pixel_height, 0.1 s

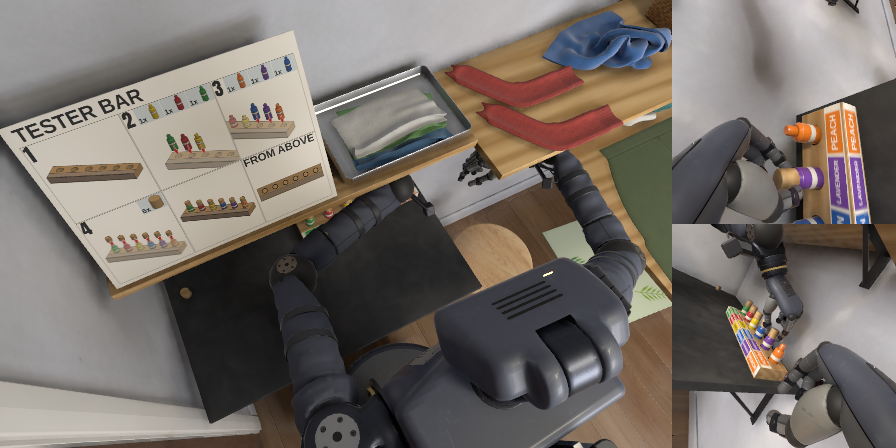R 357 1013 614, -51 85 -10, -86 -50 13, 10, tips 15 29 124, 15 65 125, 6 43 74, -10 40 66, -21 39 60. L 127 1010 608, -36 91 21, -49 0 -87, 9, tips 17 -29 124, 15 -61 126, 6 -46 62, -10 -44 56, -22 -42 51. Base. Camera 1085, 0 90 43, 100 0 0

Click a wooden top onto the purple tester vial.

R466179073t500501500i500499500m500500499l500500500 L383181076500500500491t500491498i502509497m500500500r500500500l501500500 B500500500
